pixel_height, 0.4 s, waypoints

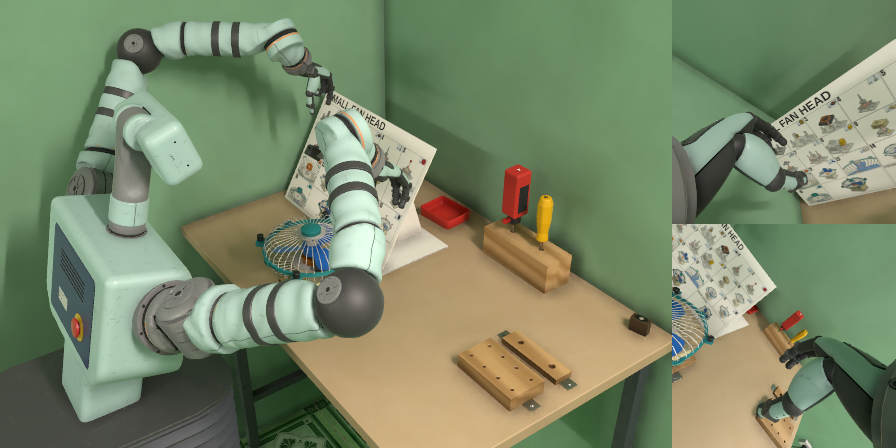R 49 697 1136, 0 100 0, 74 0 67, 60, tips 13 3 105, 20 75 105, 6 76 105. L -68 695 1585, 0 100 0, -61 0 -79, 28, tips 13 -11 104, 12 -68 105, 5 -37 62. Base. Camera 1006, -3 54 84, 100 5 0

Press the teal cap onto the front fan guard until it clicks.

done
